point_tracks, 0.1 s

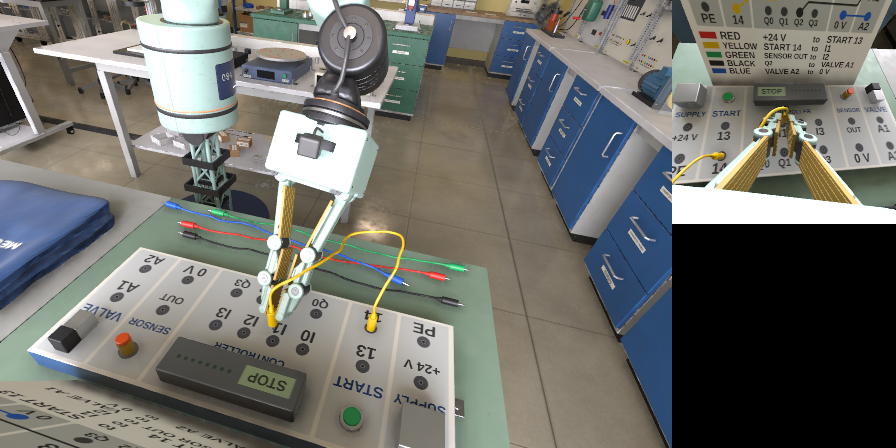R -77 102 475, -30 95 8, -91 -31 29, 11. Camera 1279, 8 -79 -61
0: (304.7, 214.0, 0.465)
1: (288.9, 302.0, 0.470)
2: (269.2, 293.4, 0.479)

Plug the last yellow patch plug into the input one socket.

0: (304.0, 218.5, 0.470)
1: (286.9, 305.2, 0.474)
2: (270.7, 298.3, 0.482)
